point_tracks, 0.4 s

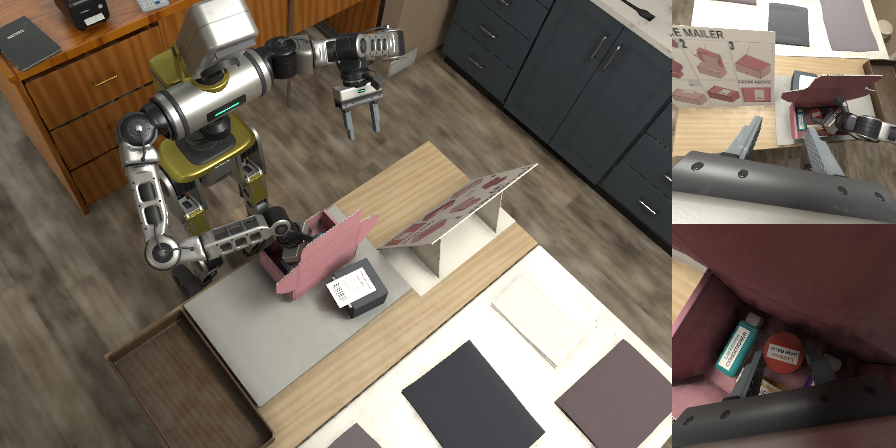R -65 105 1662, 41 53 74, -18 84 -51, 52. L 69 -233 1477, 17 87 46, -90 32 -29, 60. Base. Camera 1546, 9 -50 -86
0: (292.2, 238.2, 1.573)
1: (314.4, 249.1, 1.680)
2: (309.3, 271.5, 1.644)
10: (355.3, 82.7, 1.422)
11: (348.2, 134.2, 1.466)
12: (376.6, 125.4, 1.488)
base: (0.000, 0.000, 0.000)

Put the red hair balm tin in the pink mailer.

0: (291.9, 241.1, 1.589)
1: (314.5, 249.4, 1.700)
2: (308.4, 276.3, 1.656)
10: (355.4, 82.6, 1.422)
11: (348.2, 134.2, 1.466)
12: (376.6, 125.3, 1.489)
